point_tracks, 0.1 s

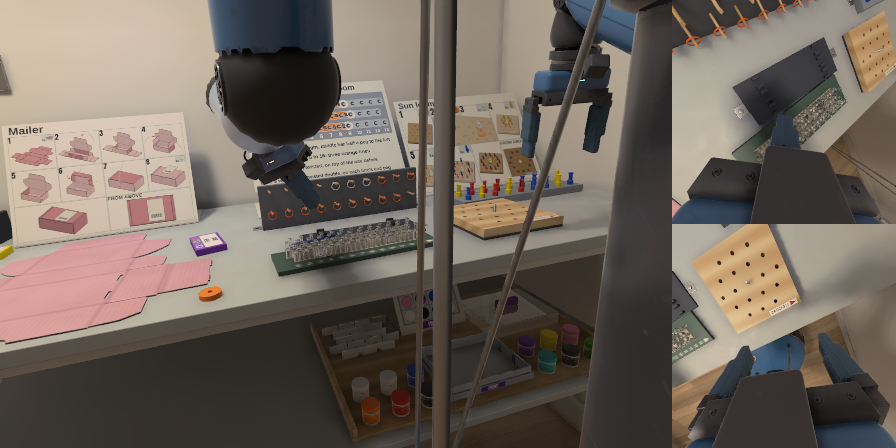R 380 -131 639, 8 91 42, 100 -7 -4, 94. L -45 -46 698, 54 69 48, 81 -25 -54, 0. Base. Camera 250, -8 -96 -28
0: (571.0, 70.0, 0.589)
1: (524.4, 148.6, 0.641)
2: (592.9, 143.1, 0.636)
10: (270.6, 147.3, 0.640)
11: (314.7, 196.8, 0.693)
12: (306.5, 199.9, 0.703)
base: (0.000, 0.000, 0.000)

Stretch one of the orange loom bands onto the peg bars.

0: (571.2, 69.9, 0.588)
1: (524.5, 148.6, 0.641)
2: (593.1, 143.1, 0.636)
10: (266.0, 145.0, 0.649)
11: (306.7, 194.9, 0.708)
12: (297.6, 199.1, 0.714)
